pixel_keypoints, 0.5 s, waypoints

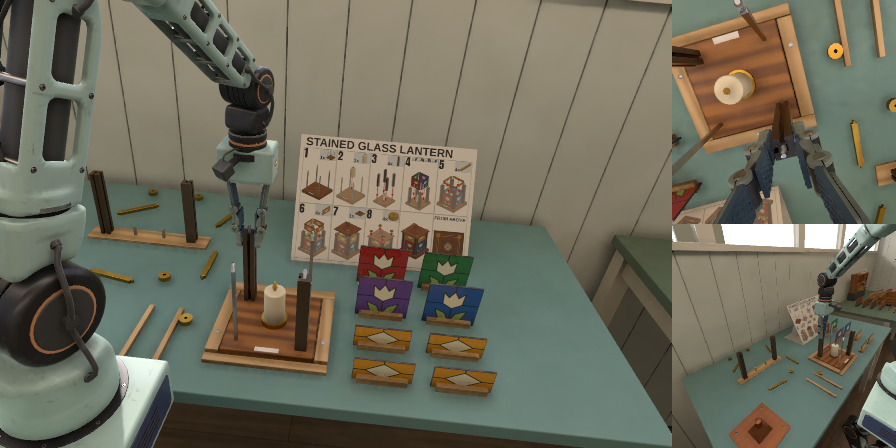R -164 20 882, -8 85 51, -99 -11 2, 22. Base. Camera 657, 8 -85 -51

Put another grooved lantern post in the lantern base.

R412431501429518501397513501 B500500500
